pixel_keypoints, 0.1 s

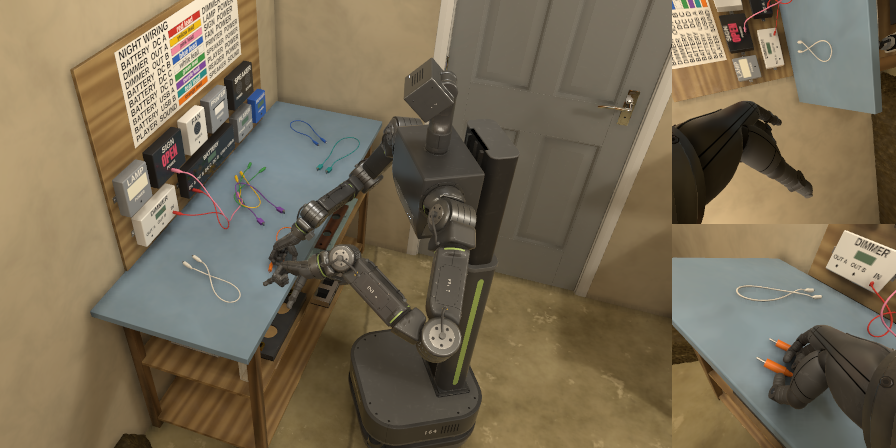R -170 137 1950, -3 95 30, -100 -3 2, 9, tips 15 24 90, 15 55 92, 5 36 62, -8 34 55, -17 33 50. L -147 175 1522, -63 77 -6, 66 49 -57, 61, tips 13 11 103, 13 -89 104, 5 -37 62, -9 -33 56, -18 -33 51. Base. Camera 2120, 3 -77 -64

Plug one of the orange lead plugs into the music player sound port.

R447512502450564502444564502t500500500i500500499m500500500r499500500l500500500 L471547500451615500432589500t500500500i500500500m500500501r500500500l501500501 B500500500
